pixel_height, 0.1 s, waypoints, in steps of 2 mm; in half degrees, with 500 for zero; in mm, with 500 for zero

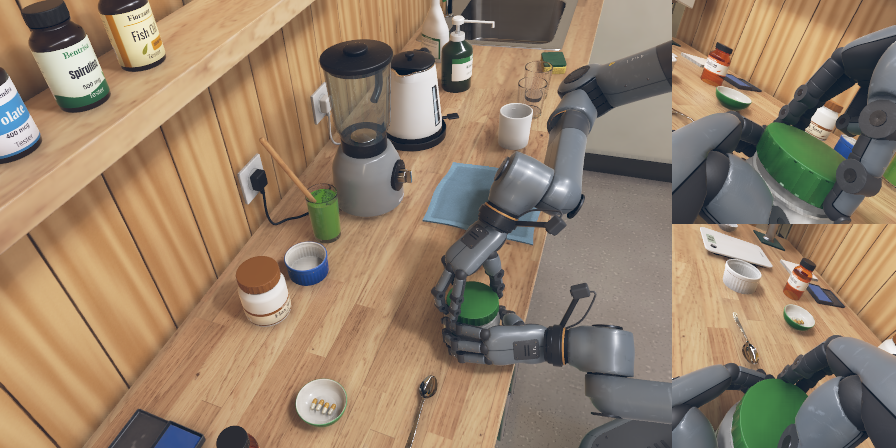R 153 721 609, 4 99 -16, -92 -3 -38, 78, tips 17 -1 125, 28 94 127, 6 93 125, -14 43 56. L 150 772 609, -47 39 79, 88 15 45, 86, tips 17 10 122, 28 -93 126, 6 -93 126, -17 -92 121. Camera 1721, -7 65 76, 99 11 0

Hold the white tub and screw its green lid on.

R472302496500500501485t502538499i499485502m500477497r500499501 L469319474499500500485t501458503i498524499m500527495r501505500
